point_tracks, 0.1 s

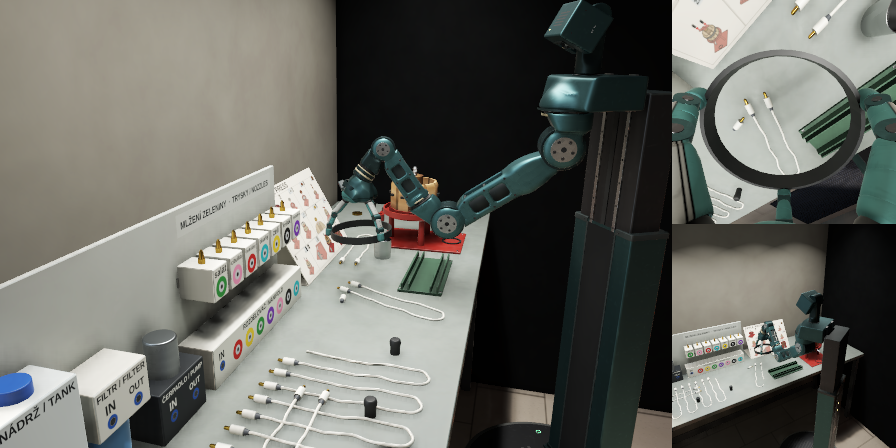R 73 20 1588, 6 96 29, 100 -7 1, 148, tips 0 -93 146, 79 46 147, -80 46 147. Base. Camera 637, -1 -96 -29
0: (358.6, 189.0, 1.554)
1: (331.4, 231.9, 1.588)
2: (390.0, 227.8, 1.589)
3: (0.000, -0.093, 0.146)
4: (0.079, 0.046, 0.147)
5: (-0.080, 0.046, 0.147)
base: (0.000, 0.000, 0.000)

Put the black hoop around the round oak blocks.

0: (364.6, 174.0, 1.606)
1: (337.7, 215.0, 1.646)
2: (394.5, 212.8, 1.637)
3: (0.000, -0.059, 0.154)
4: (0.037, 0.019, 0.155)
5: (-0.037, 0.018, 0.155)
